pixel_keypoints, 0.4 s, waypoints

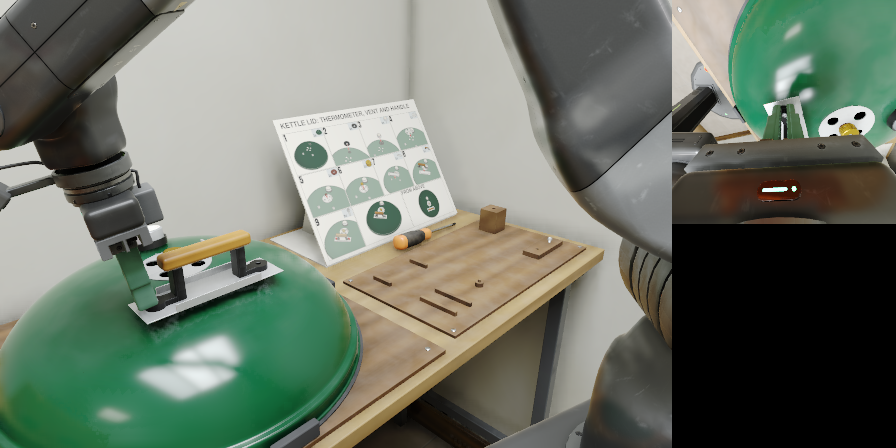R -208 76 528, 16 89 42, -52 -29 81, 7. Camera 410, -2 -93 -36

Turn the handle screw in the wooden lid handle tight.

R270446529300615493315586525
